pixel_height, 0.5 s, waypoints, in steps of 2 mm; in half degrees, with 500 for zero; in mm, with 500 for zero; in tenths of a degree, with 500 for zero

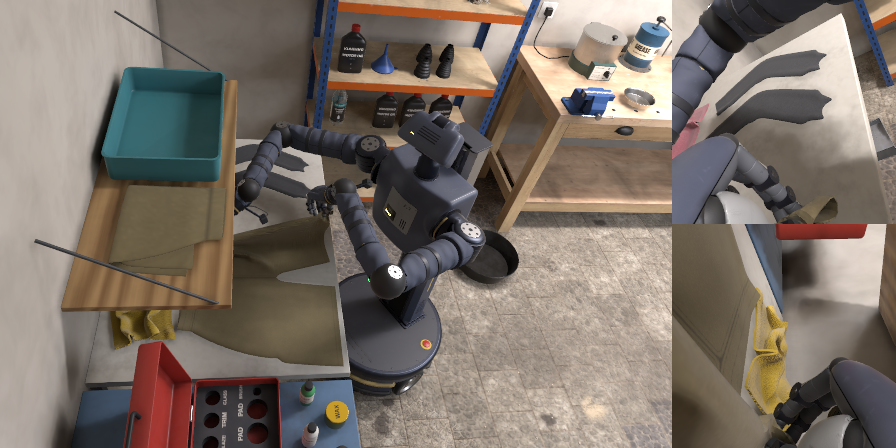R -253 1331 1102, -65 76 -7, -18 -24 -95, 1, tips 16 41 123, 22 56 125, 4 57 125, -13 52 122, -28 53 109. L 123 1257 1213, 0 100 0, 52 0 -86, 0, tips 14 -37 124, 21 -51 126, 8 -51 125, -13 -48 122, -28 -49 109. Base. Camera 2204, 10 73 68, 99 -13 0

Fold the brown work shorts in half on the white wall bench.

R200247444499500510499t501519492i498489496m501494498r500500500l500500500 L325220488500502499501t507460478i498523488m497511494r500500500l500499500 B500500500
